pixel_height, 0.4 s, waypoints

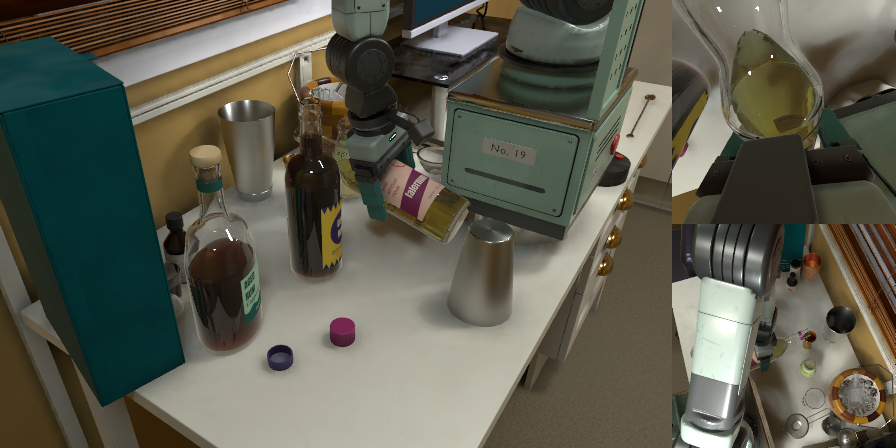R 82 450 767, 24 97 7, 57 -20 79, 78. Camera 534, -1 55 84, 100 1 0

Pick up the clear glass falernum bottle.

R392194084497501496490
